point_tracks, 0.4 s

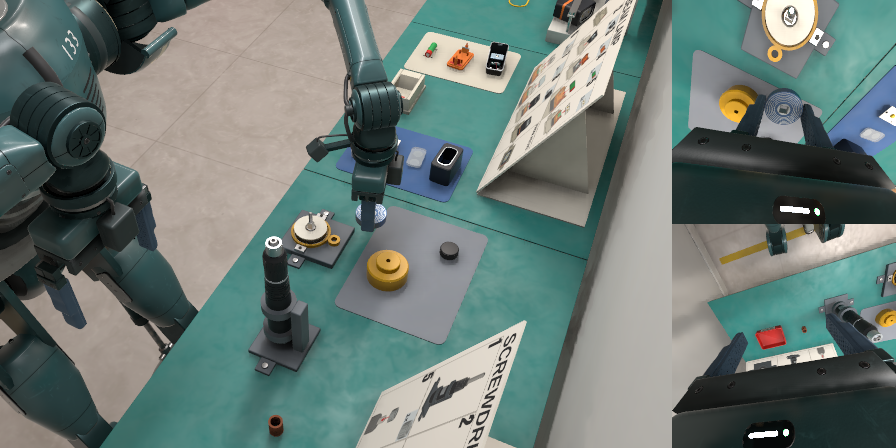R -242 56 774, -1 68 73, 46 -65 61, 110. L 56 -21 1147, 0 69 73, 18 -71 68, 49. Base. Camera 1692, 1 -68 -73
0: (83.4, 196.3, 0.686)
1: (69.9, 318.9, 0.734)
2: (148.4, 235.5, 0.813)
10: (372.4, 153.3, 1.060)
11: (372.9, 195.3, 1.170)
12: (366.4, 225.6, 1.124)
base: (0.000, 0.000, 0.000)

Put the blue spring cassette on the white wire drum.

0: (83.4, 196.2, 0.686)
1: (69.9, 318.8, 0.734)
2: (148.5, 235.5, 0.813)
10: (314.6, 143.3, 1.047)
11: (322.3, 188.9, 1.154)
12: (308.6, 213.9, 1.116)
